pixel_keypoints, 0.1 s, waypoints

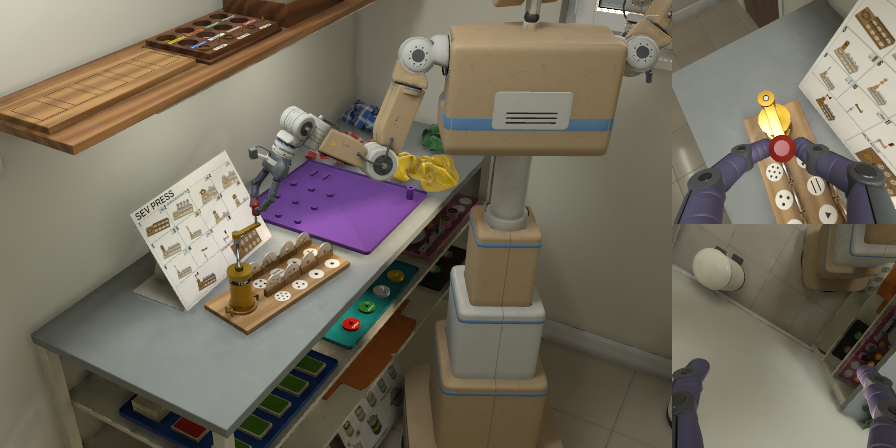R 888 -448 2344, 0 85 53, -100 -1 2, 126, tips 0 -74 146, 0 74 147. L -203 -48 1937, -46 86 22, -49 -45 75, 14, tips 0 14 145, 0 -16 146. Base. Camera 1285, 0 -85 -53

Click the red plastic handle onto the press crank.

R793225500809282500762282500i500500500 L440410500417469497421474502t500478488i500536480 B500500500
